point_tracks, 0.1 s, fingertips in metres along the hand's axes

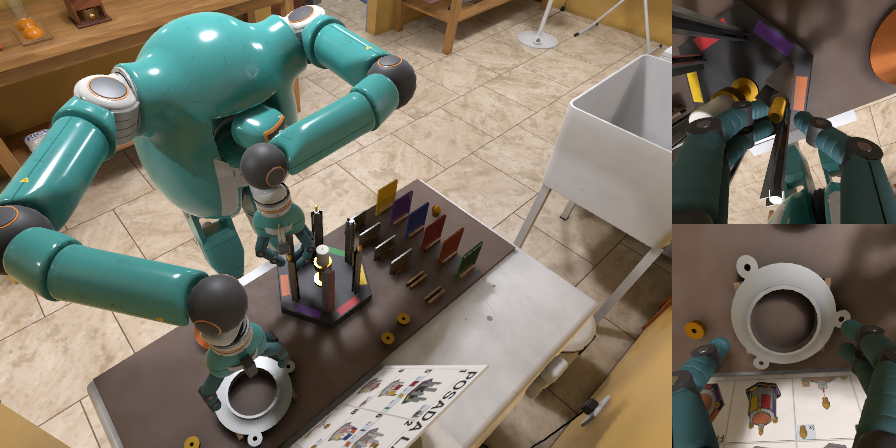R -144 254 702, 0 66 75, 76 -48 43, 104, tips 0 -61 145, 12 60 147, -12 60 147. L -91 68 836, 9 67 74, -98 18 -5, 18, tips 0 18 145, 12 -17 146, -12 -17 147. Base. Camera 777, 0 -67 -74
0: (233.8, 345.0, 0.613)
1: (213.3, 403.2, 0.676)
2: (277.9, 354.8, 0.729)
3 thumb: (0.000, -0.061, 0.145)
4 index: (0.012, 0.060, 0.147)
5 middle: (-0.012, 0.060, 0.147)
10: (276.9, 215.8, 0.748)
11: (278.7, 259.5, 0.835)
12: (298.1, 255.9, 0.837)
13 thumb: (0.000, 0.018, 0.145)
14 index: (0.012, -0.017, 0.146)
15 middle: (-0.012, -0.017, 0.147)
base: (0.000, 0.000, 0.000)

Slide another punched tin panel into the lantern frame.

0: (233.6, 344.9, 0.613)
1: (213.0, 403.1, 0.676)
2: (277.8, 354.7, 0.729)
3 thumb: (0.000, -0.061, 0.146)
10: (275.0, 192.4, 0.706)
11: (276.9, 241.1, 0.794)
12: (297.6, 237.0, 0.796)
14 index: (0.012, -0.018, 0.146)
15 middle: (-0.012, -0.018, 0.147)
